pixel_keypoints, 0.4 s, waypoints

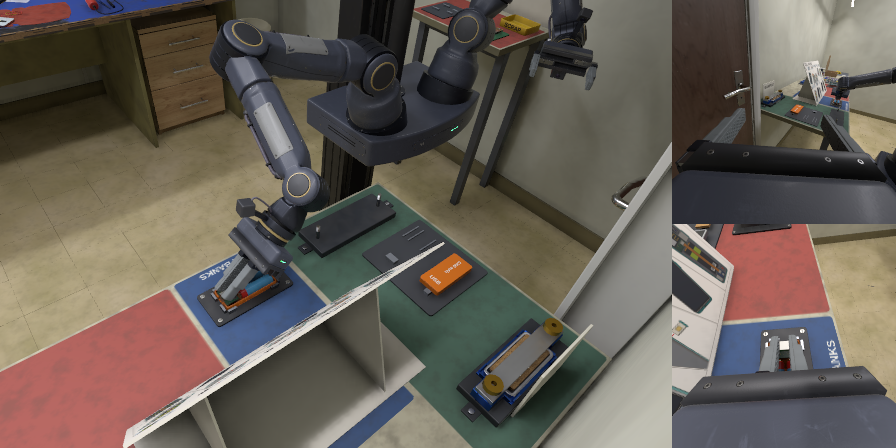R -192 114 810, -63 77 6, -64 -56 52, 13. L 506 -331 1040, -40 67 -63, -92 -32 24, 110. Camera 690, 7 -72 -69

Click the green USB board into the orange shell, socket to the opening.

R433523507394608509387594505 L727245500693270500752291500
